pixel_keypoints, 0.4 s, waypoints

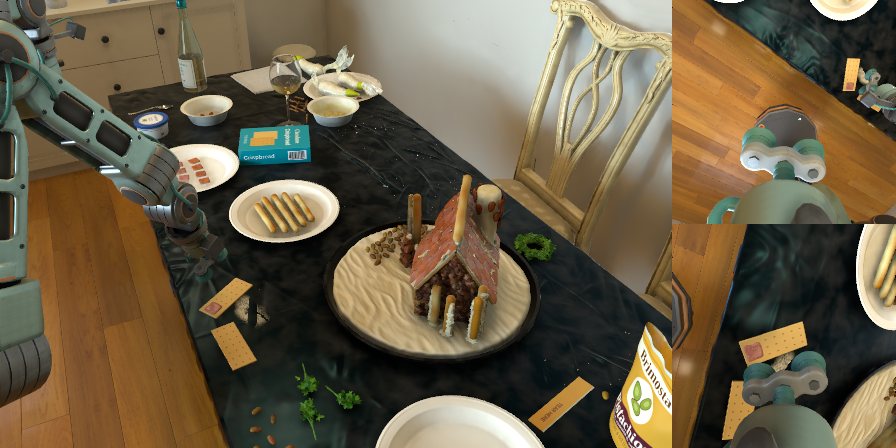R -231 75 1109, 18 58 79, 48 -75 45, 40. L -479 -189 1044, 11 81 58, 69 36 -63, 40. Camera 802, -2 -81 -58

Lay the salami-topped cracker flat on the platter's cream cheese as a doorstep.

R388515592386600560406573569 L200238500
